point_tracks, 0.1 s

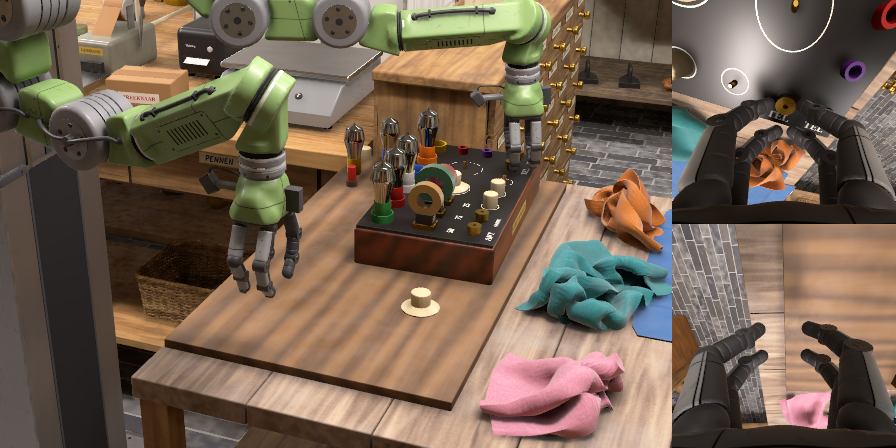R -93 69 1421, 0 90 43, 37 -40 84, 40, tips 18 -28 146, 18 28 146, -18 28 146, -18 -28 146. L 334 -115 1913, 7 90 43, 2 -43 90, 22, tips 18 20 146, 18 -18 146, -18 -9 147, -18 11 146. Base. Camera 821, 0 -90 -43
0: (262.5, 192.2, 1.370)
1: (255.5, 284.8, 1.396)
2: (274.6, 265.1, 1.446)
3: (0.018, -0.028, 0.146)
4: (0.018, 0.028, 0.146)
5: (-0.018, 0.028, 0.146)
6: (-0.018, -0.028, 0.146)
10: (521.5, 95.0, 1.862)
11: (519.8, 154.4, 1.932)
12: (523.1, 163.2, 1.894)
13: (0.018, 0.020, 0.146)
14: (0.018, -0.018, 0.146)
15: (-0.018, -0.009, 0.147)
16: (-0.018, 0.011, 0.146)
base: (0.000, 0.000, 0.000)

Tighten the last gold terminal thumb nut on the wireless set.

0: (262.4, 192.0, 1.370)
1: (255.4, 284.7, 1.396)
2: (274.7, 264.9, 1.447)
4: (0.018, 0.028, 0.147)
5: (-0.018, 0.028, 0.147)
6: (-0.018, -0.028, 0.147)
10: (521.5, 95.0, 1.862)
11: (519.8, 154.4, 1.933)
12: (523.1, 163.3, 1.895)
15: (-0.018, -0.004, 0.147)
16: (-0.018, 0.006, 0.146)
